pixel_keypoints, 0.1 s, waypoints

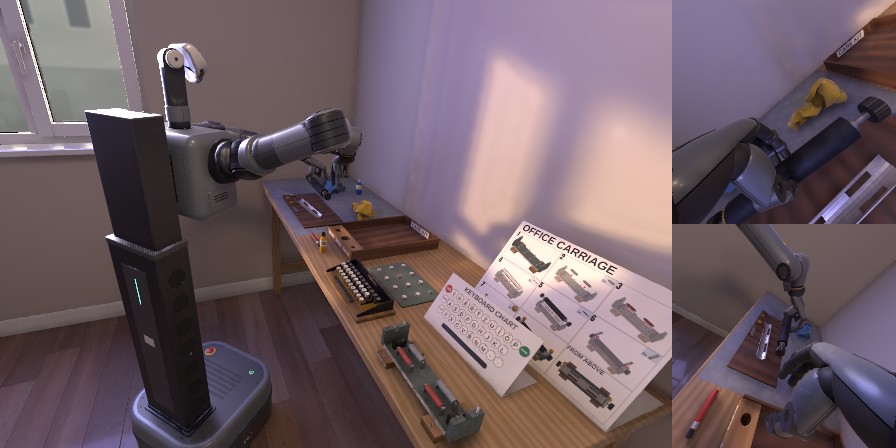R 5 -150 1307, -5 92 40, -16 -40 90, 50, tips 17 14 124, 27 80 125, 6 80 124, -13 40 67. L -89 -194 1647, -6 91 42, -94 10 -33, 30, tips 16 -25 123, 26 -72 125, 6 -72 125, -14 -43 56. Base. Camera 630, 5 -91 -41

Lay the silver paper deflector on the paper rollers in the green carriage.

R497395528496444531496437523t500500500i499500500m500500500r500500500 L470392486467430488473429485t503476493i499514497m500513496r500500500 B500500500
